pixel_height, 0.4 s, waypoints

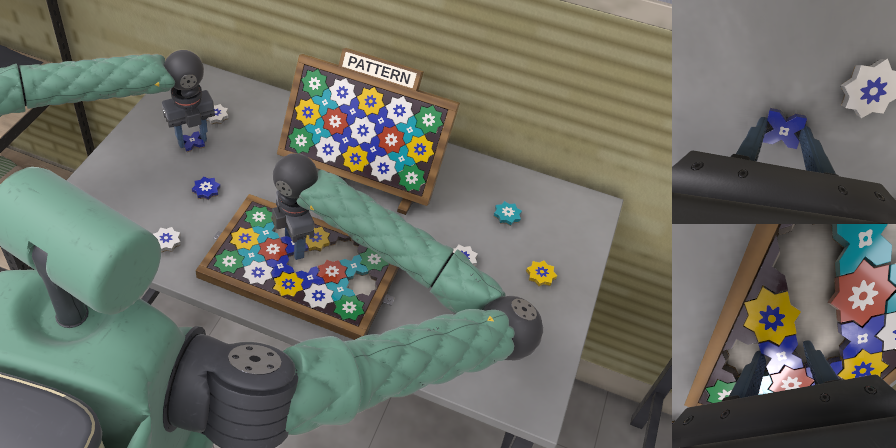R -29 1356 1099, 0 100 0, 35 0 -94, 53. L -287 1366 1422, 0 100 -1, 91 0 42, 45. Base. Camera 1384, 3 76 65, 100 -4 0

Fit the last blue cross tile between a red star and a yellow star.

R298236051501498499500 L192131048500500500490 B500500500
